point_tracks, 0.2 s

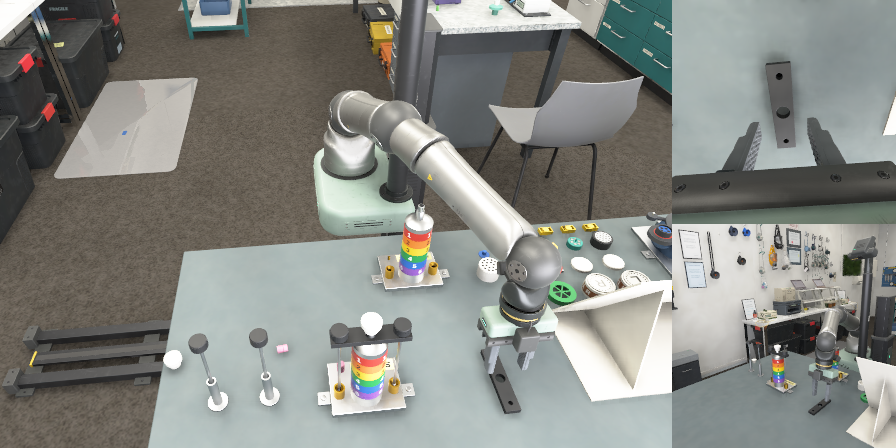R 297 242 830, 2 83 55, 99 -8 8, 50. Camera 789, 0 -75 -66
0: (518.6, 311.9, 0.763)
1: (485.9, 364.1, 0.827)
2: (524.5, 360.0, 0.833)

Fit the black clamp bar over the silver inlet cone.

0: (518.1, 312.6, 0.764)
1: (485.5, 364.7, 0.828)
2: (524.1, 360.6, 0.833)
